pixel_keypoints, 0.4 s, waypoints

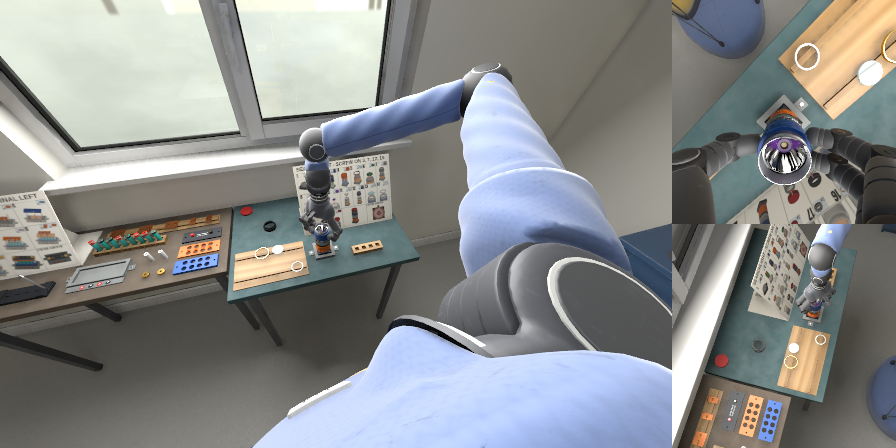R -54 38 863, 0 69 72, -84 -39 38, 49, tips 0 -37 163, 15 33 161, -15 35 161. Head -35 46. Camera 762, 0 -69 -72

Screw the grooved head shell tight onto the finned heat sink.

R484479499487521494483506504t500507497i500497500m500496499 E501500
